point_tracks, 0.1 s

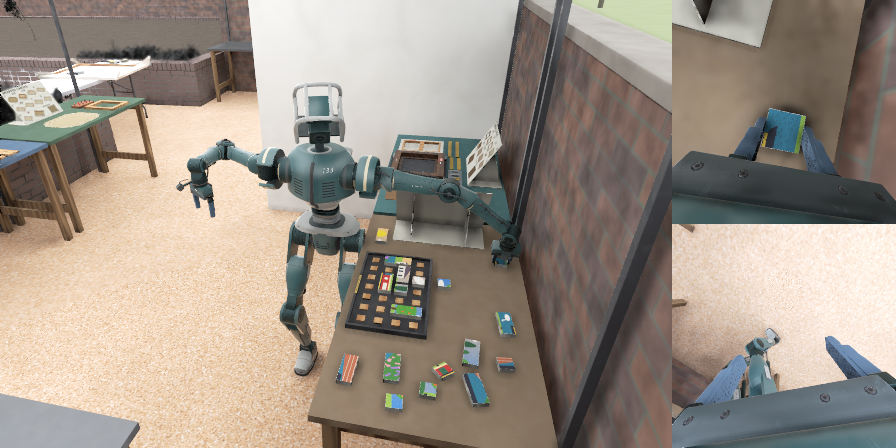R -568 -61 1991, 2 86 51, -71 -34 61, 110. L 713 158 1983, 9 57 82, 98 9 -17, 49. Base. Camera 1983, -1 -86 -50
0: (199.4, 183.9, 1.930)
1: (212.3, 213.9, 1.951)
2: (196.3, 204.2, 2.031)
10: (506.0, 244.8, 1.885)
11: (508.3, 260.4, 1.977)
12: (491.7, 258.8, 1.988)
base: (0.000, 0.000, 0.000)

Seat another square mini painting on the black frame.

10: (506.7, 240.4, 1.873)
11: (508.0, 256.2, 1.966)
12: (493.2, 254.8, 1.976)
